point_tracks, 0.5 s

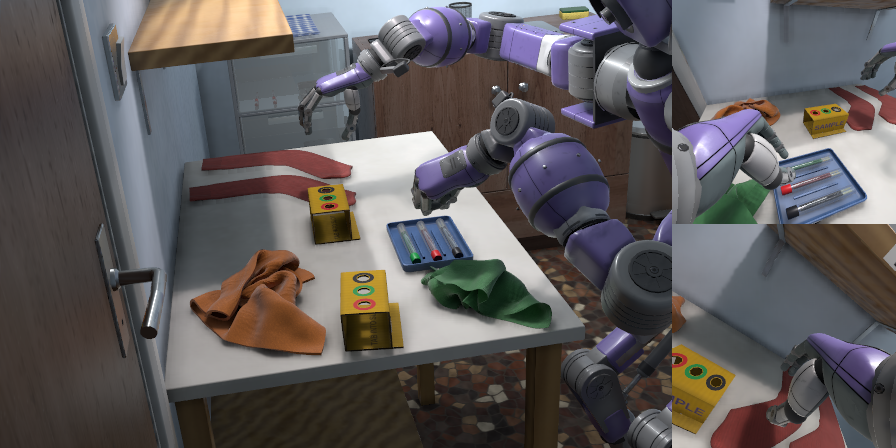R -16 -181 1562, -19 89 41, -98 -16 -12, 57, tips 15 11 124, 21 83 125, 4 83 125, -12 83 122. L 160 -33 1308, 1 54 84, 99 -12 7, 8, tips 15 -31 124, 15 -63 125, 6 -44 75, -10 -40 66. Base. Camera 1432, -8 -90 -43
0: (338.7, 69.3, 1.513)
1: (346.0, 132.9, 1.567)
2: (306.8, 126.0, 1.557)
3: (0.015, 0.011, 0.124)
4: (0.021, 0.083, 0.125)
5: (0.004, 0.083, 0.125)
6: (-0.012, 0.083, 0.122)
10: (441.7, 157.2, 1.207)
11: (442.4, 201.3, 1.309)
12: (425.7, 203.4, 1.307)
13: (0.015, -0.031, 0.124)
14: (0.015, -0.063, 0.125)
15: (0.006, -0.044, 0.075)
16: (-0.010, -0.040, 0.066)
base: (0.000, 0.000, 0.000)

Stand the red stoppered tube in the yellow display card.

0: (338.7, 69.4, 1.513)
1: (346.1, 132.9, 1.567)
2: (306.8, 126.0, 1.557)
3: (0.015, 0.010, 0.124)
5: (0.004, 0.084, 0.125)
6: (-0.012, 0.084, 0.122)
10: (442.5, 184.4, 1.226)
11: (442.9, 225.8, 1.328)
12: (426.7, 227.9, 1.326)
13: (0.015, -0.031, 0.125)
16: (-0.010, -0.040, 0.067)
